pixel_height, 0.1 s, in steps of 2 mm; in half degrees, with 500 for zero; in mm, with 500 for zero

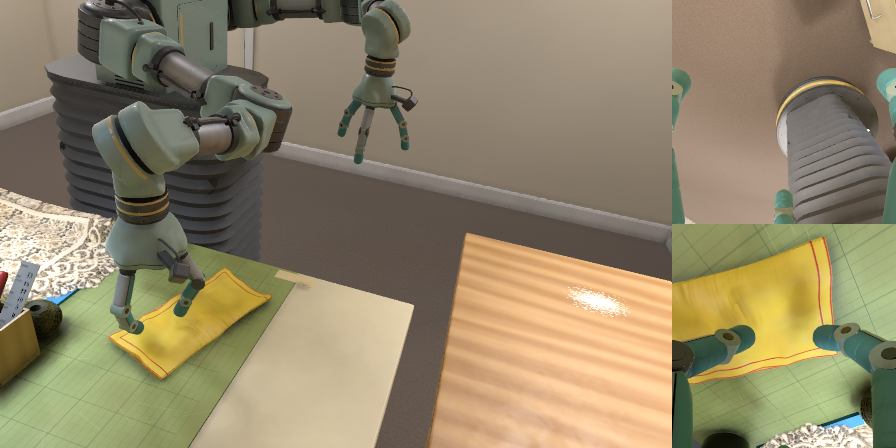R -198 472 539, 0 100 1, -98 0 -19, 102, tips 0 -33 146, 29 17 147, -95 55 130. L 111 396 1025, 0 100 0, -30 0 -96, 142, tips 0 82 147, 71 -41 147, -71 -41 147. Camera 1273, 5 50 86, 99 -10 0

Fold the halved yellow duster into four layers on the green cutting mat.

R149311400499499499501t500500500i500500500m501500501 L368143438500500500500
